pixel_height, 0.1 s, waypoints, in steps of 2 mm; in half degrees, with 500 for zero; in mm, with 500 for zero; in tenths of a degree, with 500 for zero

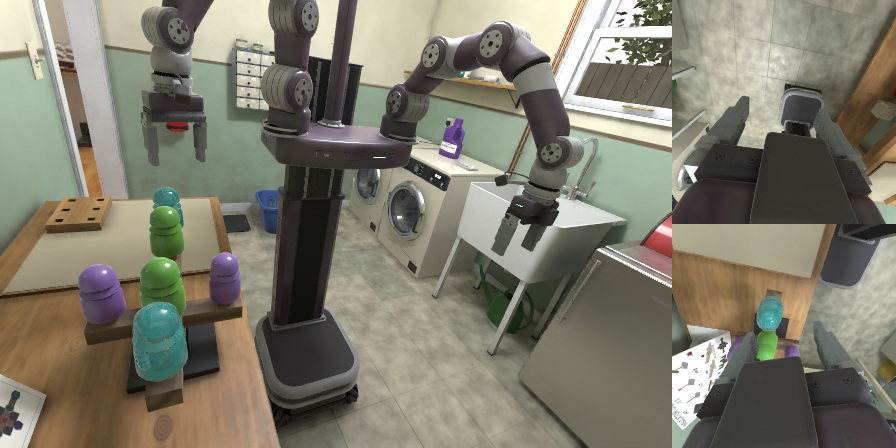R -294 213 625, 0 100 -1, 71 1 71, 80. L 470 312 622, 0 100 0, -92 0 -40, 94. Base. Camera 1351, 7 45 89, 99 -15 0

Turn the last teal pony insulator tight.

R186154569500455500505 L513245519500500500500 B499501500
